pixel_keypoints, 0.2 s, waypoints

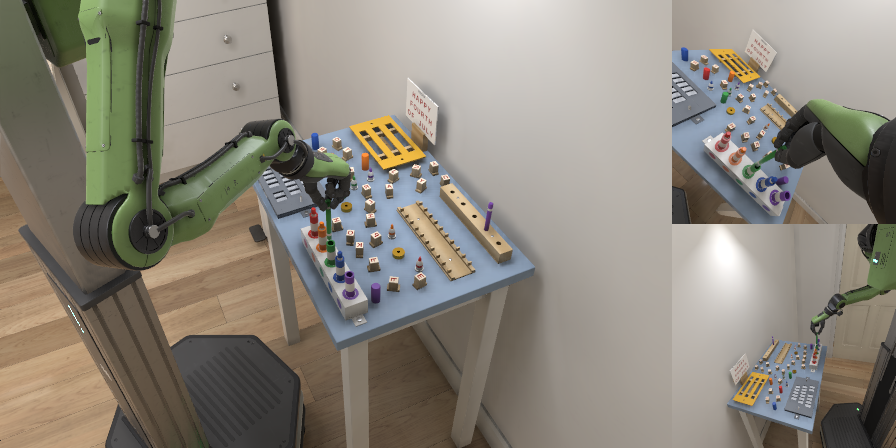R -17 -40 1098, 7 73 68, 80 -45 39, 1, tips 15 39 125, 24 55 126, 7 55 126, -10 41 61. Base. Camera 927, -4 -73 -69

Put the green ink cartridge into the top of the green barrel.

R484389500486470501494464499t500505498i499497499m500498498r500500501 B500500500
